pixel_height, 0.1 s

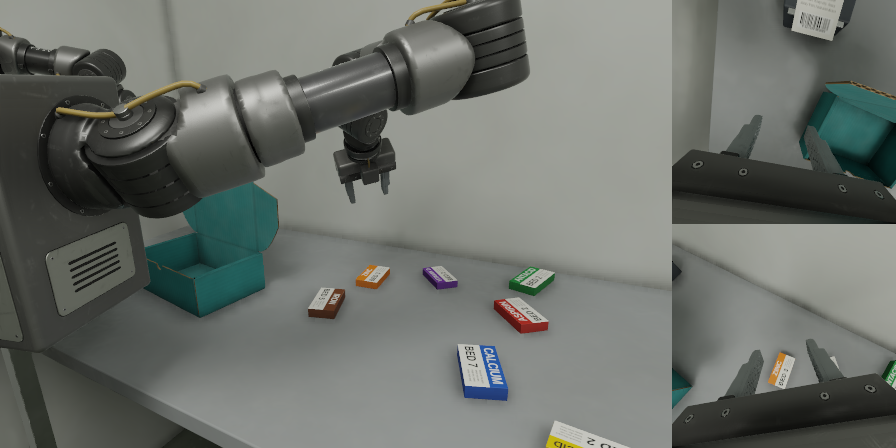R 60 211 905, 10 79 61, 97 -21 11, 60. L -470 230 1023, 6 99 11, 85 1 -52, 60. Base. Camera 403, -1 29 96, 100 4 0

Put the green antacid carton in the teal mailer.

R393200173497518505508 L141196174 B500500500
